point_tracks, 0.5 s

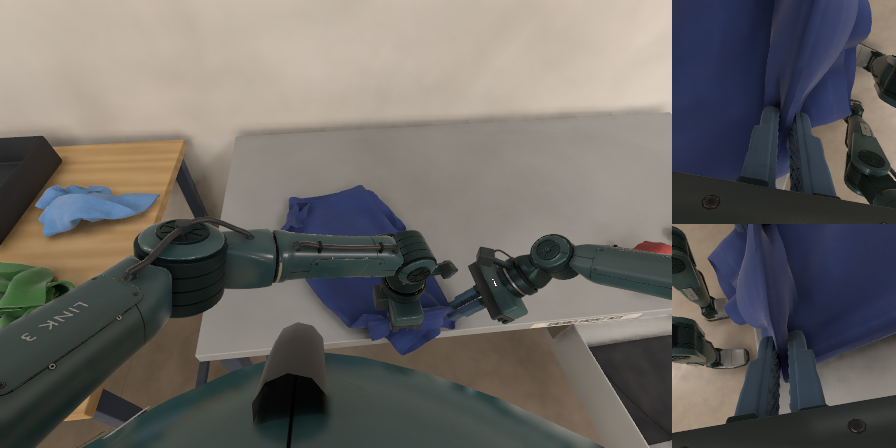R 233 173 640, -62 57 54, -10 -74 66, 9. L 113 186 628, 2 66 75, 10 74 -66, 10. Base. Head -6 49. Camera 803, 0 -66 -75
0: (507.3, 281.4, 0.575)
1: (454.9, 316.6, 0.631)
2: (450.0, 303.3, 0.650)
10: (401.0, 286.5, 0.539)
11: (394.7, 325.7, 0.618)
12: (391.3, 311.2, 0.638)
base: (0.000, 0.000, 0.000)
head: (-0.099, 0.849)

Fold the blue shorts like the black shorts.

0: (507.9, 281.0, 0.575)
1: (459.2, 326.1, 0.617)
2: (447.2, 294.3, 0.662)
10: (401.0, 286.6, 0.539)
11: (394.2, 324.5, 0.621)
12: (391.3, 312.2, 0.637)
